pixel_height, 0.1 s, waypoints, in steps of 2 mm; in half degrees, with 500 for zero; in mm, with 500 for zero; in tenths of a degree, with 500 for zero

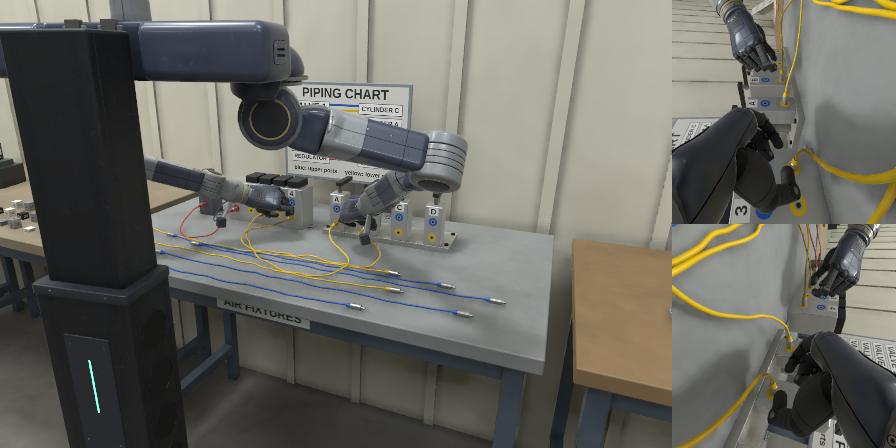R 73 459 1292, 34 63 70, -90 0 44, 14, tips 17 27 107, 17 67 108, 6 43 74, -10 40 66, -22 39 59. L -156 460 1395, 42 63 66, -90 21 37, 13, tips 18 -27 106, 17 -68 108, 6 -43 74, -10 -40 65, -21 -39 59. Base. Camera 1366, 0 33 94, 100 0 0

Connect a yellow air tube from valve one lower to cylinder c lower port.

R361224459501511502499t500501500i500500500m500500500r500500500l500500501 L274212458499490498501t500499500i500502500m500499501r500500500l500500500 B500500500
